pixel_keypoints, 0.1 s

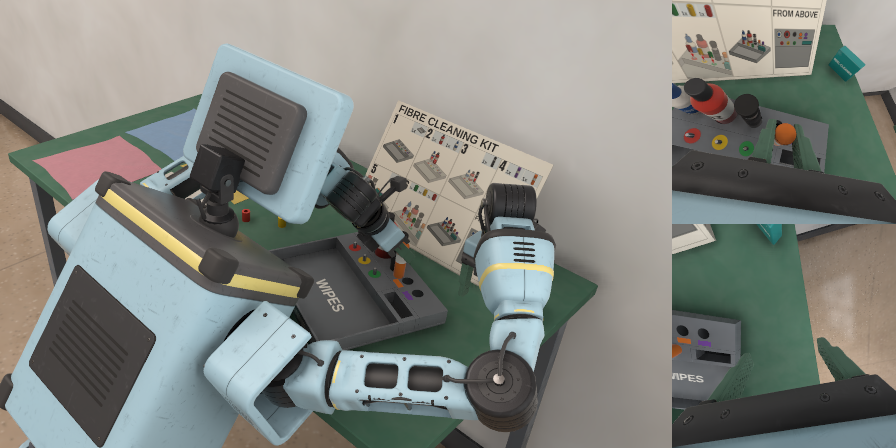R 272 141 1212, -6 83 56, 71 43 -56, 89. L 137 56 1352, 52 50 69, 44 53 -72, 23. Base. Camera 920, 6 -83 -56

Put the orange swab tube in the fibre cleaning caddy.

R663535500626594500676638500 L548497514579545520573536507
